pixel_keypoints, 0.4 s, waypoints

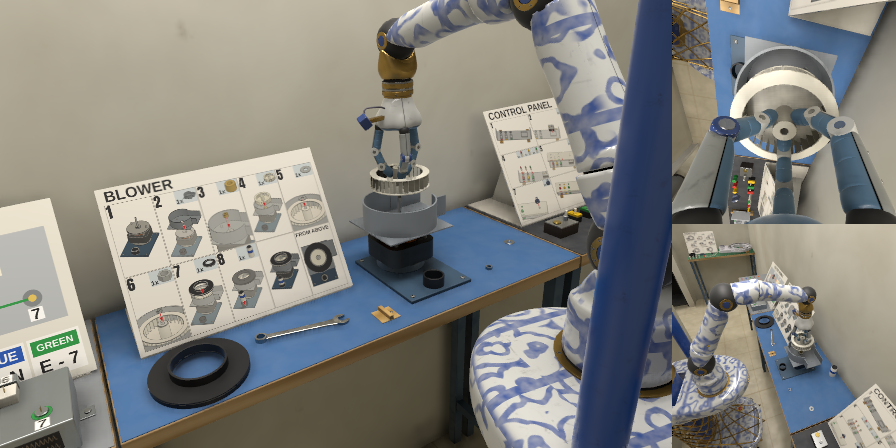R 128 -108 1029, 6 92 38, -17 -37 91, 18, tips 0 -16 146, 15 9 146, -15 9 146. Base. Camera 1351, -7 -92 -39

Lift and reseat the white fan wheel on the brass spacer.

R561335501563425508560421494t499519490i477489486m526483480 B500500500
